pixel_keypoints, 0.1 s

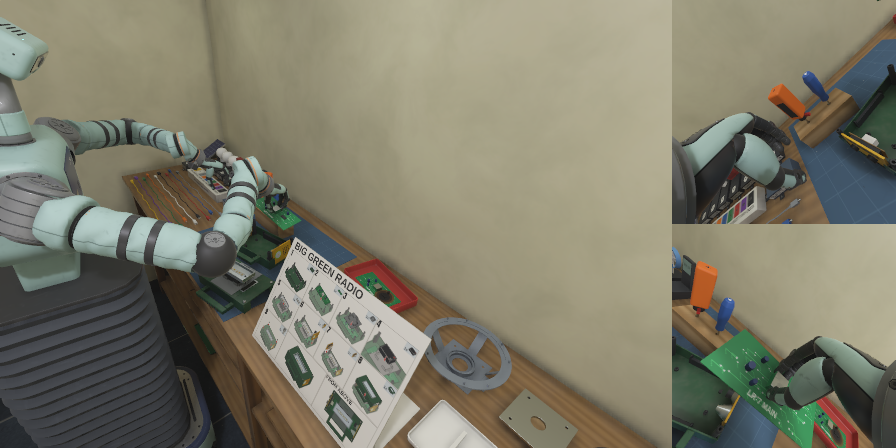R -189 -52 1048, -12 73 68, 72 -41 56, 17, tips 12 23 105, 18 52 105, 4 53 105. L -427 -145 1223, 3 83 56, -72 41 -57, 38, tips 12 -14 105, 18 -65 106, 3 -64 105. Base. Camera 738, 4 -86 -51

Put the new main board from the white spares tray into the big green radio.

R435436542432482542436478534t503521493i499486494m500492497 L373406500372456495388447502t500500500 B500500500
